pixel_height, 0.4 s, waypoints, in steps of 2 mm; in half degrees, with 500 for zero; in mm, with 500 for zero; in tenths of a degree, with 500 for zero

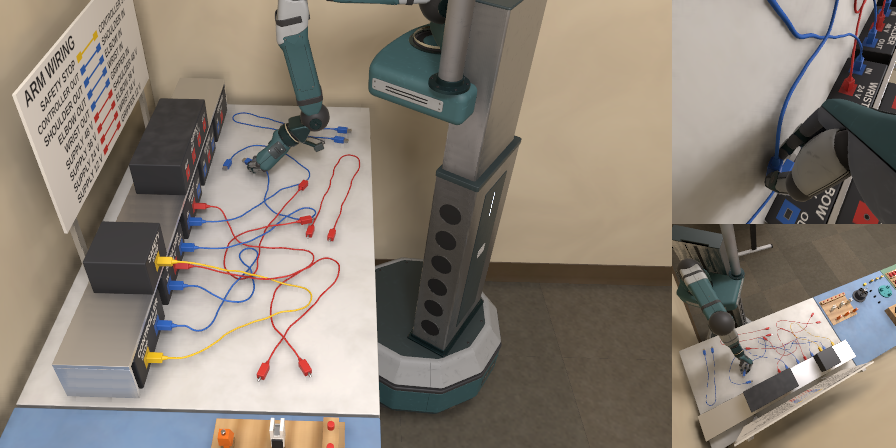R -215 998 1382, -60 59 54, -51 24 -83, 8, tips 12 30 124, 15 61 126, 7 45 63. Base. Camera 1814, 1 66 75, 100 -1 0

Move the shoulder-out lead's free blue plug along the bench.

R253162408500500500511t503494500i499512499m500498508 B500500500
